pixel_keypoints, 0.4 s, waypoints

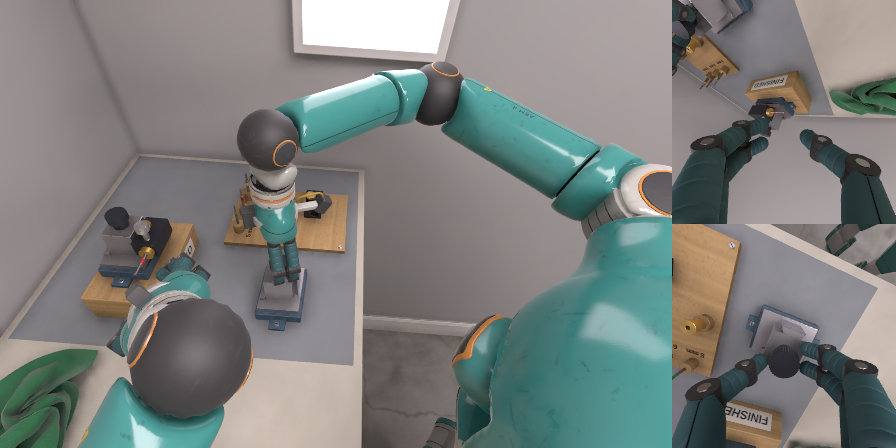R -94 63 598, -6 69 72, 36 69 -63, 34, tips 0 -26 145, 12 25 147, -12 24 147. L -216 88 432, -53 2 85, -58 72 -38, 34, tips 0 26 146, 12 -25 147, -12 -25 147. Base. Camera 587, 4 -68 -73

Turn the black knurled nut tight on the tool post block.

R435478496426549477459562518t500500500i500500500m500500500 L334639500300639498338580502t500501499i500500500m500500500
